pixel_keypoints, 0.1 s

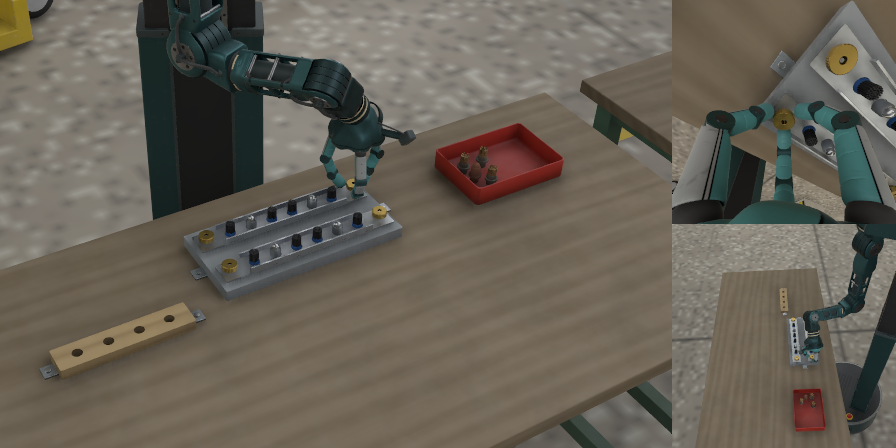R 31 -73 1985, -4 78 62, -76 38 -53, 29, tips 0 -23 153, 20 11 152, -20 11 153. Base. Camera 1229, 4 -78 -63

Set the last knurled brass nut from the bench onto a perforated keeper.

R519354499521429500511447499t500506500i496498500m505497500 B500500500
